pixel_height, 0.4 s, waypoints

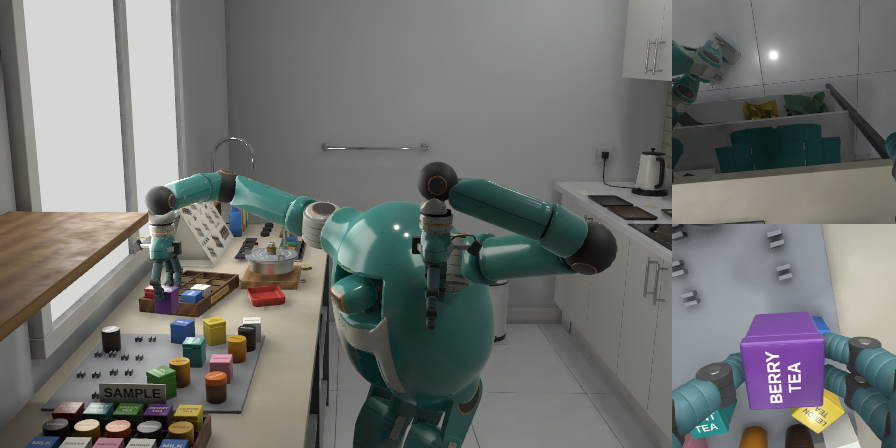R -425 576 1727, 1 100 0, 23 0 97, 40, tips 0 -29 145, 12 28 146, -12 28 147. L 182 449 1266, 0 100 0, -18 0 -98, 126, tips 0 75 145, 12 -74 147, -12 -74 147. Base. Camera 722, 0 23 97, 100 0 0

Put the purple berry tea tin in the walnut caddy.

R170277147501548500485t500513496i500489497m500489497 L433306273500500500500 B500500500
